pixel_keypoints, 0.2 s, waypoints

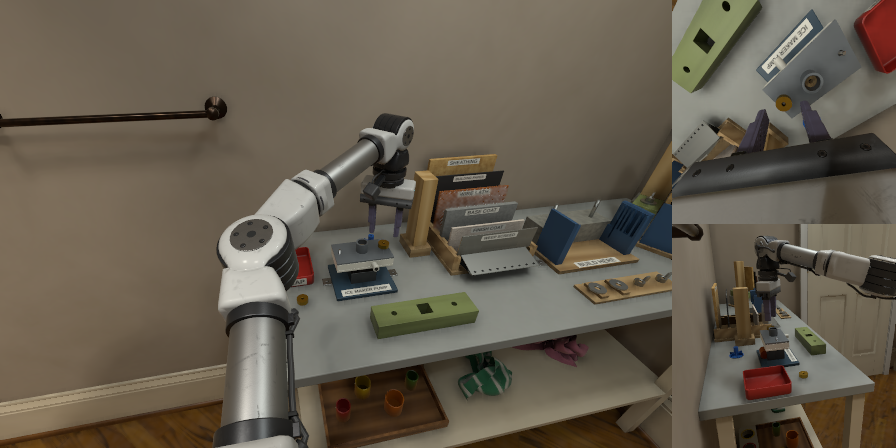R 113 11 721, 1 85 53, -95 -16 27, 45. Camera 1341, 0 -84 -54

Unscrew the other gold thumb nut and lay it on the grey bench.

R551438504560511505535505503
